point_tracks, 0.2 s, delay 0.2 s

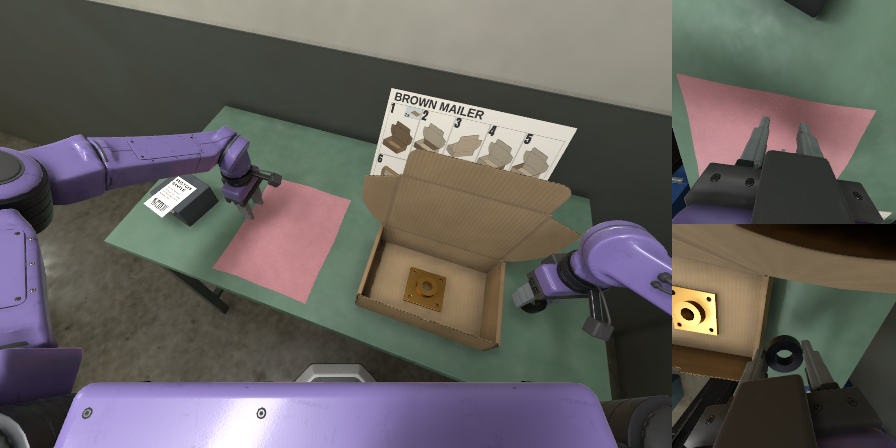R 398 150 581, 0 52 85, 100 -4 2, 49. L -223 -44 772, 0 53 85, 36 -79 49, 40. Base. Head 0 58. Camera 1515, 0 -52 -85
0: (574.5, 275.3, 0.478)
1: (515.5, 298.1, 0.580)
2: (549.3, 296.6, 0.581)
10: (239.2, 176.9, 0.670)
11: (257.4, 198.1, 0.787)
12: (246.2, 215.3, 0.757)
base: (0.000, 0.000, 0.000)
head: (0.000, 1.020)

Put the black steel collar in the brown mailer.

0: (535.8, 266.4, 0.484)
1: (490.7, 297.3, 0.578)
2: (511.0, 282.5, 0.594)
10: (239.0, 176.9, 0.670)
11: (257.3, 198.1, 0.787)
12: (246.1, 215.3, 0.757)
